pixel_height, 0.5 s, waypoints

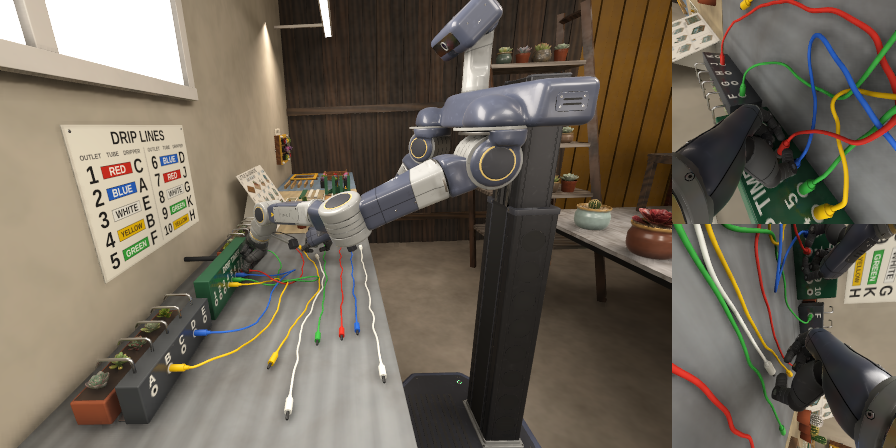R -89 430 1058, -15 76 64, -97 0 -23, 9, tips 18 30 106, 17 65 108, 7 43 74, -10 40 66, -21 39 59. L -301 425 892, -59 77 -25, -1 -31 -95, 8, tips 20 -30 107, 18 -61 108, 6 -45 63, -10 -43 55, -22 -42 50. Base. Camera 458, -1 30 95, 100 4 0

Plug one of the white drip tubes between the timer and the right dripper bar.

R315250028500500500500t500500500i500500500m500501500r500500500l500500500 L248271034500504511501t498500500i500497500m500501510r500502509l500503507 B500500500
